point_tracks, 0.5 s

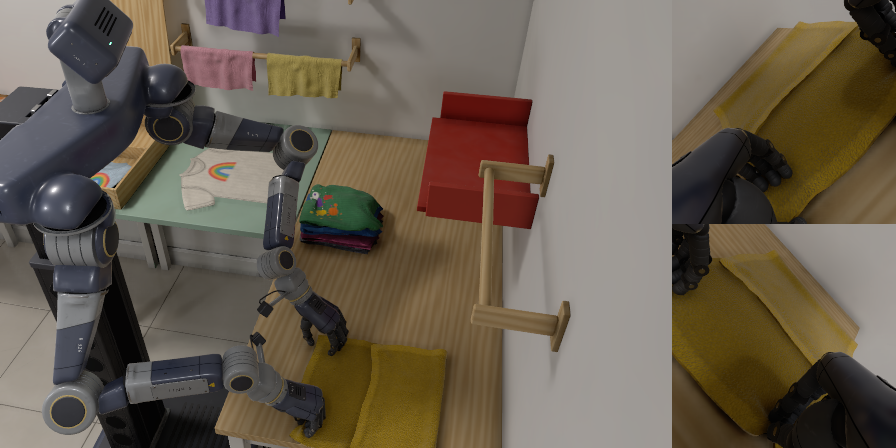R -63 412 1320, 2 76 64, 100 -7 6, 0, tips 15 37 125, 20 49 125, 5 50 125, -13 47 122, -27 49 109. L -34 286 1472, 2 77 64, -89 -27 36, 39, tips 15 -19 124, 21 -74 125, 4 -74 125, -13 -75 122, -27 -77 109. Base. Camera 1982, 0 -77 -64
0: (302.2, 384.1, 1.243)
1: (300.4, 418.5, 1.320)
2: (309.9, 417.6, 1.321)
3: (0.015, 0.037, 0.125)
4: (0.020, 0.049, 0.125)
5: (0.005, 0.050, 0.125)
6: (-0.013, 0.047, 0.122)
7: (-0.027, 0.049, 0.109)
10: (318.8, 309.8, 1.395)
11: (309.6, 340.1, 1.483)
12: (332.0, 348.8, 1.461)
13: (0.015, -0.019, 0.124)
14: (0.021, -0.074, 0.125)
15: (0.004, -0.074, 0.125)
16: (-0.013, -0.075, 0.122)
17: (-0.027, -0.077, 0.109)
base: (0.000, 0.000, 0.000)

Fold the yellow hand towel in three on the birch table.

0: (302.3, 385.1, 1.245)
1: (300.3, 419.3, 1.322)
2: (309.7, 418.5, 1.323)
3: (0.020, 0.074, 0.107)
4: (0.019, 0.030, 0.116)
5: (0.005, 0.041, 0.120)
10: (321.5, 311.7, 1.394)
11: (314.4, 342.8, 1.479)
12: (331.3, 349.5, 1.463)
13: (0.015, -0.027, 0.124)
14: (0.021, -0.067, 0.125)
15: (0.004, -0.066, 0.125)
16: (-0.013, -0.064, 0.122)
17: (-0.027, -0.067, 0.109)
